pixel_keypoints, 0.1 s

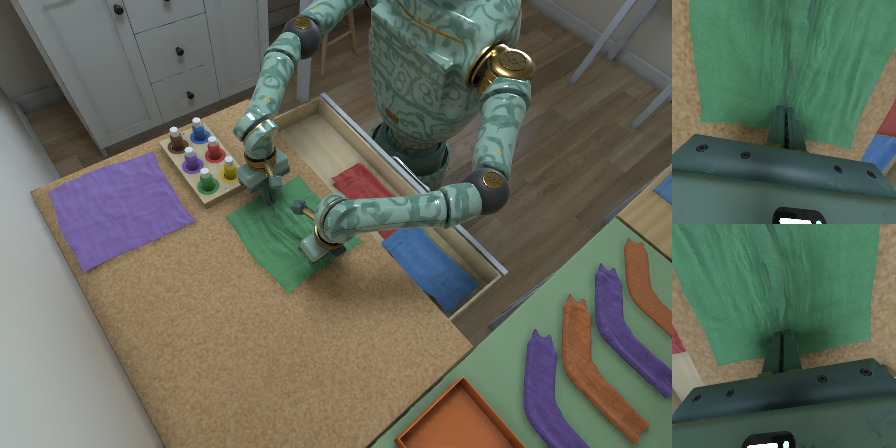R -163 -61 1008, 1 63 77, -76 51 -40, 2. L -41 71 943, -23 39 89, 76 -50 41, 2. Base. Camera 1636, 11 -52 -85

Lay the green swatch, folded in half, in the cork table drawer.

R426402488438453491427462488 L493511485487536489476545485 B500500500
